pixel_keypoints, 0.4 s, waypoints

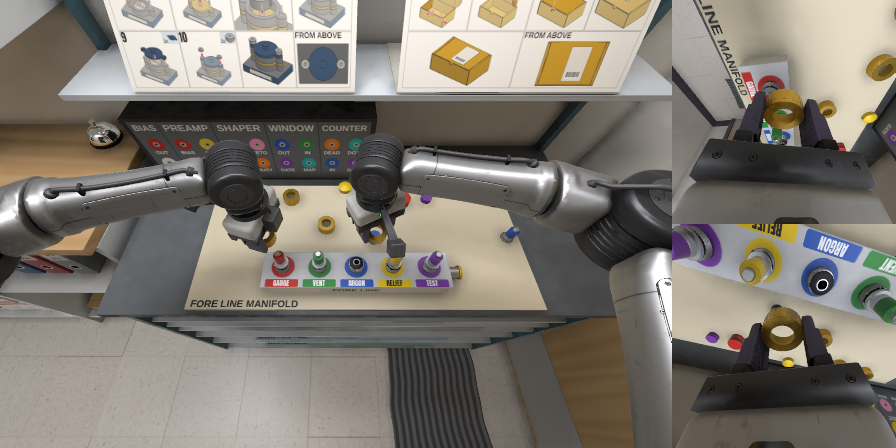R 78 8 542, 9 54 84, -91 39 -15, 42. L -144 21 523, 0 51 86, 29 -82 49, 44. Base. Head 0 59. Camera 604, 0 -52 -85

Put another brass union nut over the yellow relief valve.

R563467433563511454553541426 L422478459442513464434550470 B500500500 E500500
